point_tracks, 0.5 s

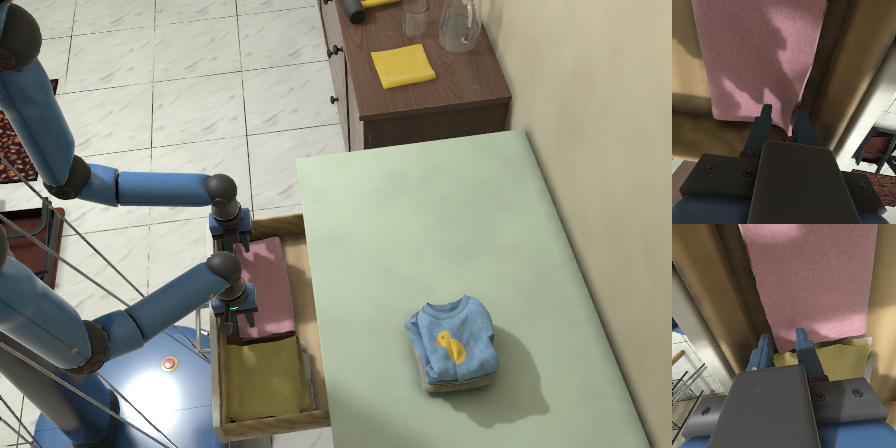R -214 223 1621, 7 58 81, 99 -14 2, 30. L -240 56 1741, 7 58 81, -99 14 -2, 30. Base. Camera 2172, -5 -58 -81
0: (231.7, 294.0, 1.524)
1: (230.5, 321.8, 1.621)
2: (252.3, 318.7, 1.622)
10: (228.1, 217.1, 1.644)
11: (227.2, 247.1, 1.741)
12: (247.5, 244.3, 1.742)
base: (0.000, 0.000, 0.000)

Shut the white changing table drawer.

0: (235.6, 287.2, 1.504)
1: (234.7, 315.6, 1.601)
2: (256.7, 312.4, 1.601)
10: (231.4, 209.9, 1.624)
11: (230.8, 240.6, 1.721)
12: (251.2, 237.6, 1.722)
